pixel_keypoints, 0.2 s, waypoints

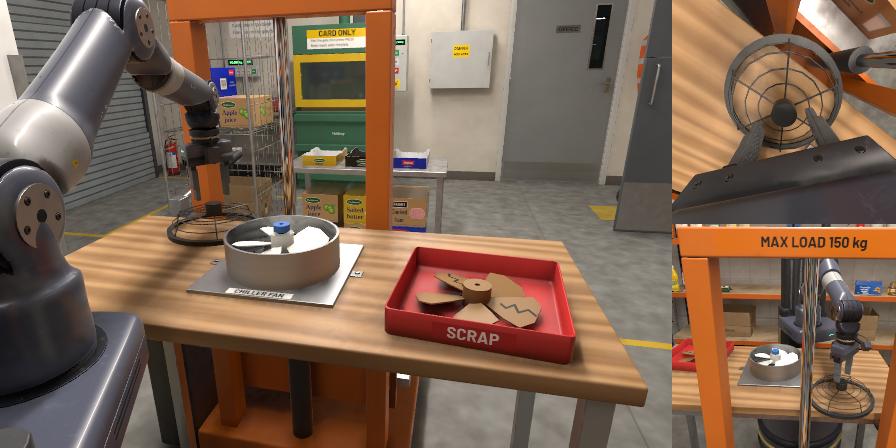R -299 -76 1095, 3 94 33, 79 -22 57, 62. Base. Camera 373, -2 -95 -33

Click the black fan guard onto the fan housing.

R372398512362476511393466511 B501500500
